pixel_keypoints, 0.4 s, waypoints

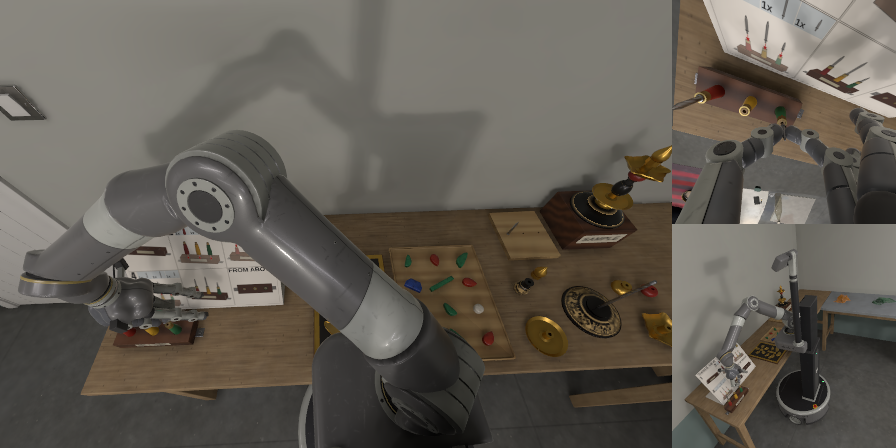R -437 235 696, 7 56 83, 93 -33 14, 1, tips 0 -13 175, 30 94 176, 0 11 177, -30 102 174. Base. Head -6 54. Camera 834, 0 -58 -81

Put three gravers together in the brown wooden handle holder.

R293618510323643509328640508t500512495i500500500m500481491r500506496 B500500500 E500500
